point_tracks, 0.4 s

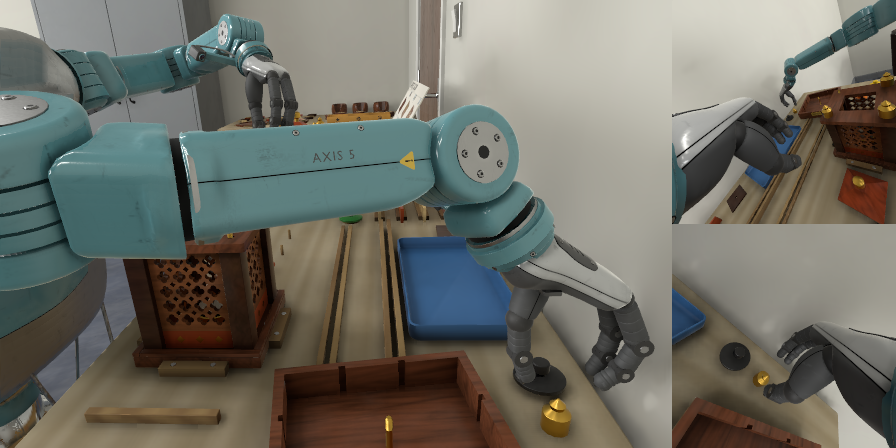R 202 128 392, 6 94 34, 100 -3 -9, 47, tips 15 16 125, 24 78 125, 6 77 125. L -107 -151 711, 4 100 -2, -67 5 74, 29, tips 15 -25 125, 24 -69 125, 6 -69 125. Base. Camera 1153, -5 -94 -34
0: (579.9, 242.5, 0.351)
1: (523.3, 367.2, 0.395)
2: (601.7, 367.5, 0.389)
3: (0.015, 0.016, 0.125)
4: (0.024, 0.078, 0.125)
5: (0.006, 0.077, 0.125)
10: (265.9, 55.6, 0.714)
11: (260.4, 132.4, 0.729)
12: (277.6, 126.2, 0.692)
13: (0.015, -0.025, 0.125)
14: (0.024, -0.069, 0.125)
15: (0.006, -0.069, 0.125)
base: (0.000, 0.000, 0.000)

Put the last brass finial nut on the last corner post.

0: (571.6, 290.8, 0.368)
1: (535.2, 405.6, 0.410)
2: (575.5, 406.1, 0.407)
3: (0.015, 0.031, 0.125)
4: (0.024, 0.064, 0.125)
5: (0.006, 0.064, 0.125)
10: (266.2, 55.5, 0.714)
11: (260.7, 132.3, 0.729)
12: (277.8, 126.1, 0.692)
15: (0.006, -0.068, 0.125)
